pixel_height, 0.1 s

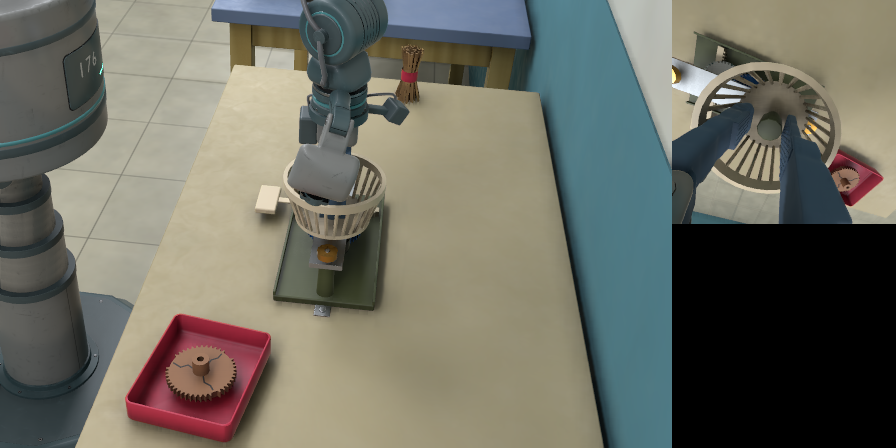R 30 653 903, 0 100 0, -1 0 -100, 39. Camera 771, 3 60 80, 100 -5 0

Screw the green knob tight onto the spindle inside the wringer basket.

R338205118500441500500
